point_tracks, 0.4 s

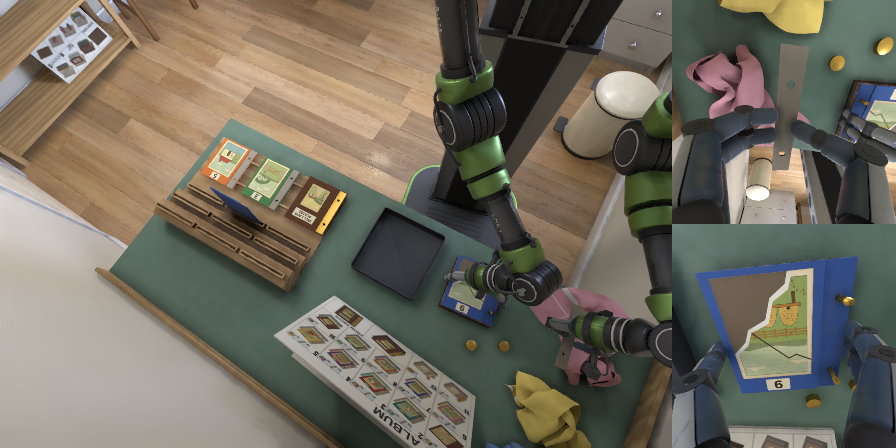R 355 167 950, 13 36 92, 89 36 -27, 125, tips 0 -71 145, 12 70 146, -12 70 146. L 504 244 800, 12 35 93, -89 -38 25, 12, tips 0 15 129, 12 -14 131, -12 -14 131. Base. Camera 1011, -12 -35 -93
0: (484.9, 278.0, 0.839)
1: (446.2, 277.0, 0.970)
2: (502.3, 300.2, 0.931)
3: (0.000, -0.071, 0.145)
4: (0.012, 0.070, 0.146)
5: (-0.012, 0.070, 0.146)
10: (599.4, 331.8, 0.688)
11: (561.2, 332.7, 0.804)
12: (576.9, 339.6, 0.796)
13: (0.000, 0.015, 0.129)
14: (0.012, -0.014, 0.131)
15: (-0.012, -0.014, 0.131)
base: (0.000, 0.000, 0.000)

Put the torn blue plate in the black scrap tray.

0: (486.8, 276.7, 0.824)
1: (450.0, 277.0, 0.952)
2: (501.3, 298.2, 0.917)
3: (0.000, -0.062, 0.148)
4: (0.012, 0.063, 0.148)
5: (-0.012, 0.063, 0.148)
10: (599.4, 331.7, 0.688)
11: (564.2, 334.0, 0.802)
12: (573.9, 338.2, 0.797)
13: (0.000, 0.010, 0.126)
14: (0.012, -0.011, 0.129)
15: (-0.012, -0.011, 0.129)
